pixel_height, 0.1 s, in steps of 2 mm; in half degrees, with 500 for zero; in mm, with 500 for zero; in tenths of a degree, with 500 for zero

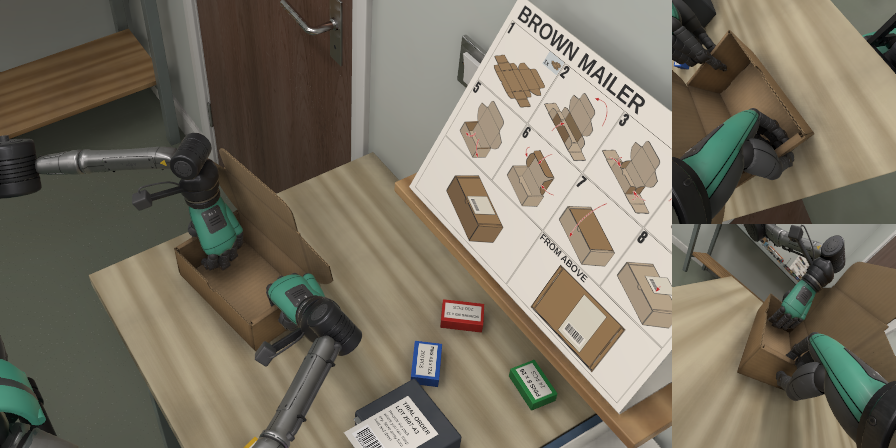R -93 1235 903, -11 95 28, -49 -30 82, 0, tips 16 45 121, 16 64 125, 7 44 59, -10 43 56, -22 42 51. L -241 1262 1063, -25 91 33, -56 -42 71, 8, tips 16 -37 123, 20 -60 124, 4 -60 125, -13 -58 121, -27 -59 109. Base. Camera 2083, 0 74 67, 100 1 0

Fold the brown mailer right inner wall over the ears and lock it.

R282324414495499501501t500504498i501491497m500500501r500500500l500500500 L204255407502499502492t501493498i500503499m500502499r500502499l500500500 B500500500
